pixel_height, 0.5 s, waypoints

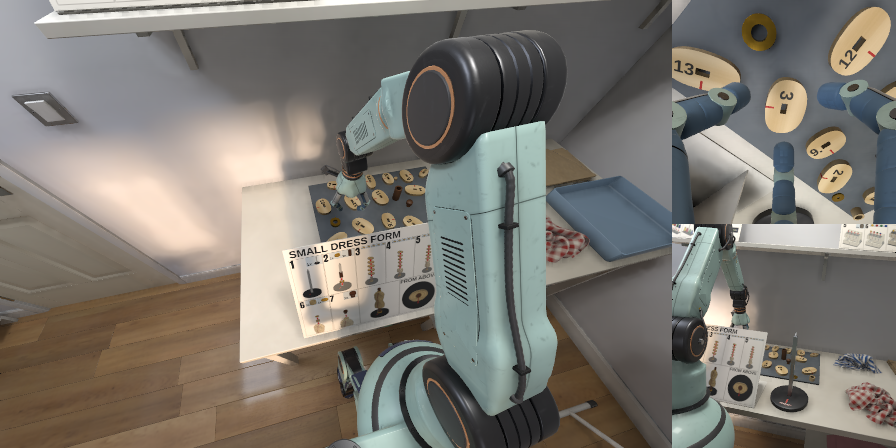R 46 589 492, 0 100 10, 85 -5 53, 56, tips 0 -36 146, 31 18 146, -31 18 146. Base. Camera 725, 0 82 57, 100 0 0

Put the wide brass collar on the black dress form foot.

R349202136500500500501t500500500i500500500m500500500 B528558502
